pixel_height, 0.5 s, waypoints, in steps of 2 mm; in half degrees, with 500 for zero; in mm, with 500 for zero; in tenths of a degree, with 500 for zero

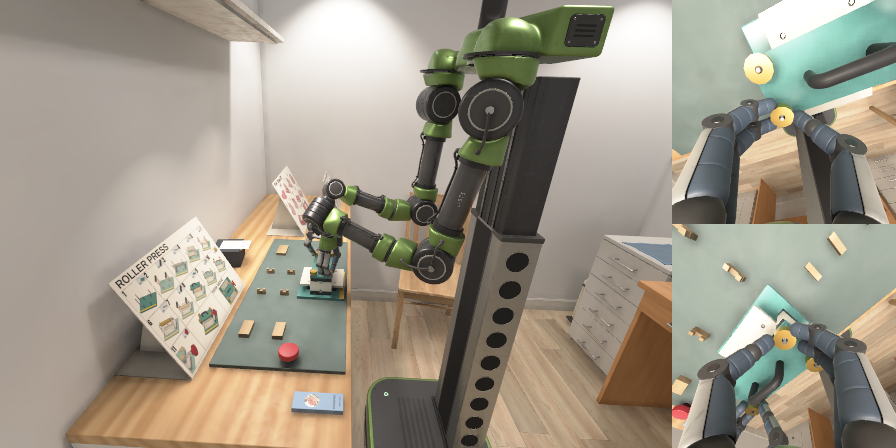R -50 542 1088, 0 100 0, 72 0 70, 21, tips 0 -19 144, 12 15 145, -12 22 147. L -3 545 948, 1 100 0, 51 0 86, 15, tips 0 17 145, 12 -17 147, -12 -14 146. Base. Camera 1510, 1 37 93, 100 -3 0

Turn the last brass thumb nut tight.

R316243502500475507514t500487501i500511499m500511500 L329265498501491502509t500504500i500496500m500495500 B500500500
